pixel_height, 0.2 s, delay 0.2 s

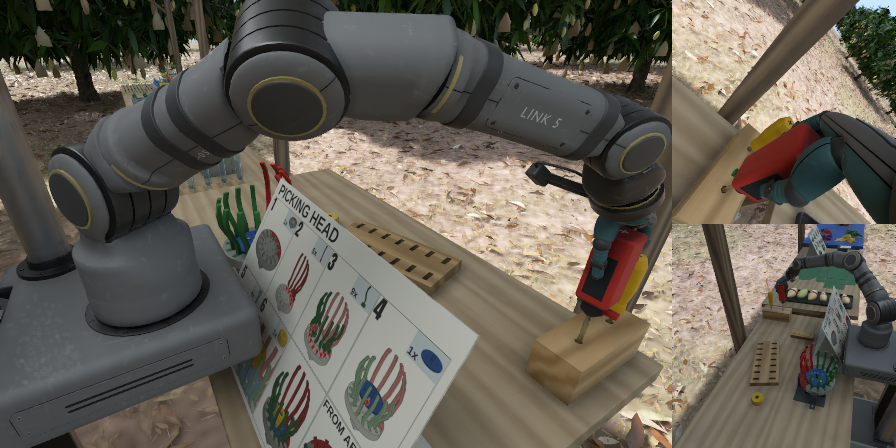R 363 273 406, 2 100 1, 91 -3 41, 36, tips 10 14 104, 20 61 105, 6 63 105. Base. Camera 479, 0 46 89, 100 0 0

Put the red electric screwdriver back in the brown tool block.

R601282177500502499485t505539486i498482494m498480492 B500500500
